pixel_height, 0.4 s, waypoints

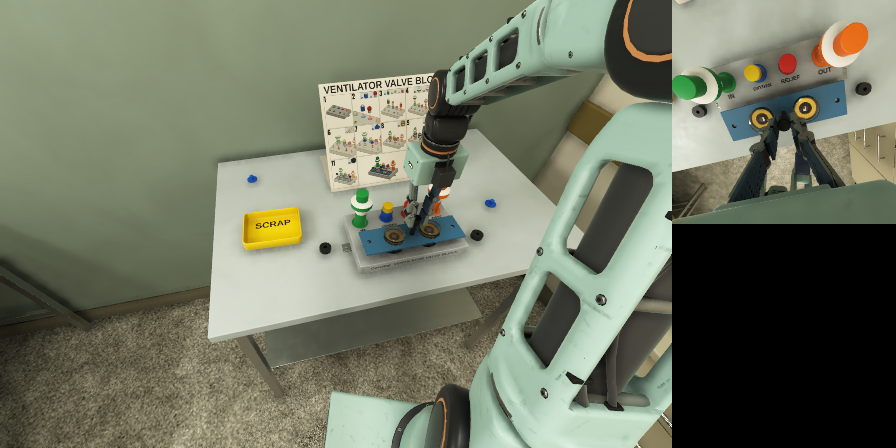R 184 485 449, 0 100 0, 97 0 23, 21. Base. Camera 610, 0 75 66, 100 0 0

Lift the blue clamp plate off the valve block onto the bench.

R404206170500500500489 B500500500
